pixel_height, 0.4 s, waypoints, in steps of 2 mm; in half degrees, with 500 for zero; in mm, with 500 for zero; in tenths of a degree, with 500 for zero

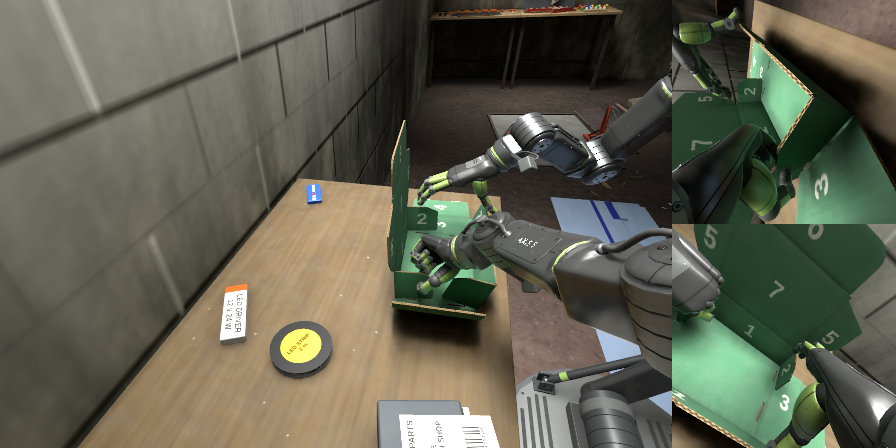R 247 481 729, -11 99 0, -97 -11 22, 96, tips 15 -36 106, 21 130 107, 4 131 108, -12 131 104, -30 123 86. L 121 518 536, -65 76 -2, -16 -16 -97, 0, tips 18 -35 107, 20 -49 107, 6 -46 63, -10 -43 56, -22 -42 51. Base. Camera 1356, -4 56 83, 100 6 0

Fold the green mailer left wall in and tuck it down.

R455213435t500500500i500500500m500500500r500500500l500502498 L414286417499500499501t503474480i505520484m500501500r500500500l500500500 B500500500
